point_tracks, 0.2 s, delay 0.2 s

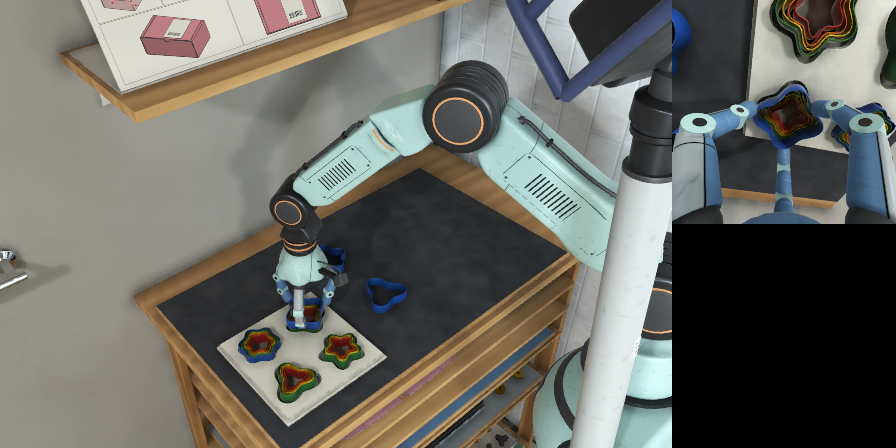R -59 158 1270, 3 79 62, -92 27 -30, 70, tips 0 -42 146, 38 21 146, -38 21 147. Base. Camera 1823, -3 -79 -62
0: (300.4, 257.6, 1.196)
1: (325.7, 297.5, 1.283)
2: (282.4, 311.6, 1.257)
3: (0.000, -0.042, 0.146)
4: (0.038, 0.021, 0.146)
5: (-0.038, 0.021, 0.147)
base: (0.000, 0.000, 0.000)

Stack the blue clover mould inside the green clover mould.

0: (300.7, 261.9, 1.202)
1: (322.4, 302.5, 1.287)
2: (286.4, 314.2, 1.265)
3: (0.000, -0.039, 0.146)
4: (0.033, 0.019, 0.146)
5: (-0.033, 0.018, 0.146)
